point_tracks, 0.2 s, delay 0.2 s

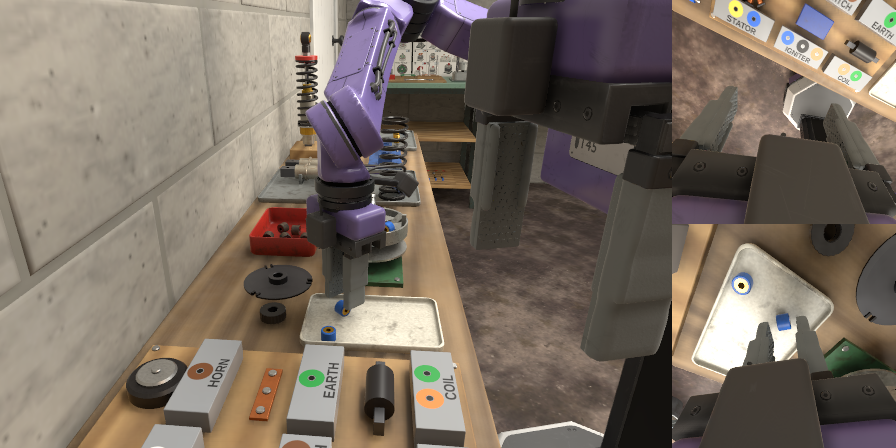R 11 87 611, 1 92 38, -63 -29 72, 27. L 105 21 237, 1 92 38, -18 -37 91, 94. Base. Camera 352, -1 -92 -38
0: (343.6, 202.7, 0.565)
1: (355.6, 297.9, 0.594)
2: (332.2, 283.5, 0.628)
10: (594.4, 0.0, 0.191)
11: (491.6, 223.3, 0.288)
12: (631.8, 332.9, 0.185)
base: (0.000, 0.000, 0.000)

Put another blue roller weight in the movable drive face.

0: (343.6, 209.1, 0.568)
1: (355.5, 303.6, 0.597)
2: (332.2, 288.8, 0.631)
10: (594.6, -0.2, 0.191)
11: (491.7, 223.1, 0.288)
12: (632.0, 332.7, 0.185)
